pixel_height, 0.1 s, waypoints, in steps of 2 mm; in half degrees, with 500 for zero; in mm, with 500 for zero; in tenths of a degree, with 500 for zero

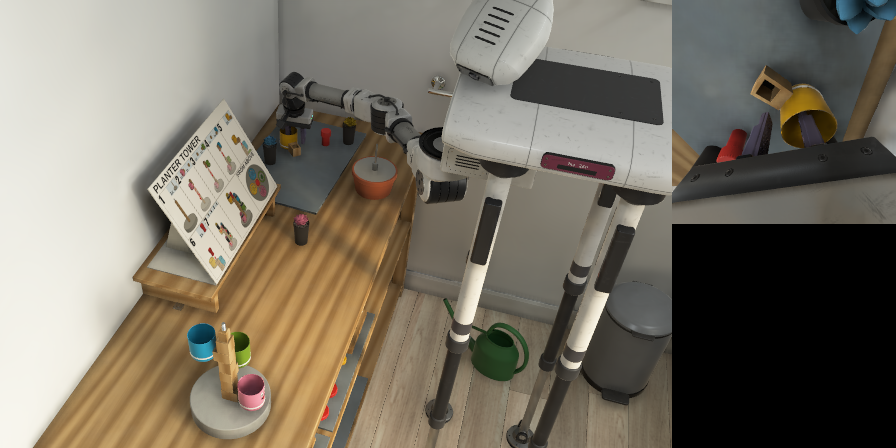R -81 1344 1972, 4 98 17, -97 0 23, 36. Base. Camera 2164, 2 66 75, 100 -4 0

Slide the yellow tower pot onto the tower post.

R295137411500499500464 B500500500
